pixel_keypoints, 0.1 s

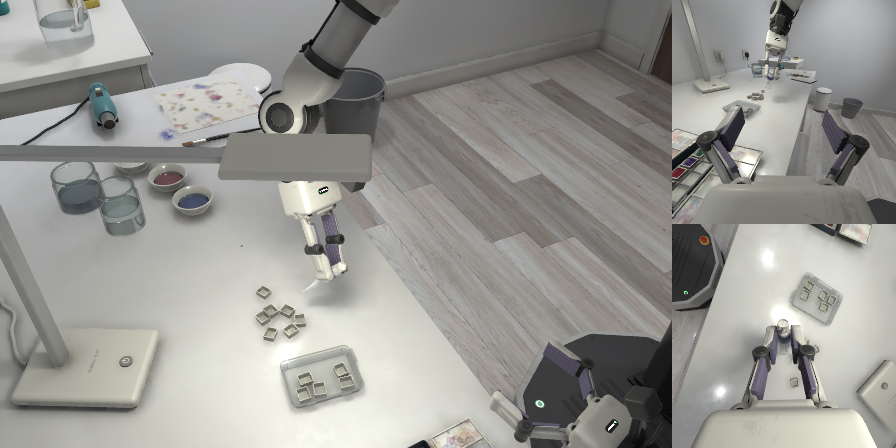R -8 60 878, 25 95 18, -67 31 -68, 17. L 218 172 729, -66 -55 51, 75 -44 50, 96. Camera 1462, -1 -76 -65

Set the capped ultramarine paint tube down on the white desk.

R464442495480552520467565523 L773827500
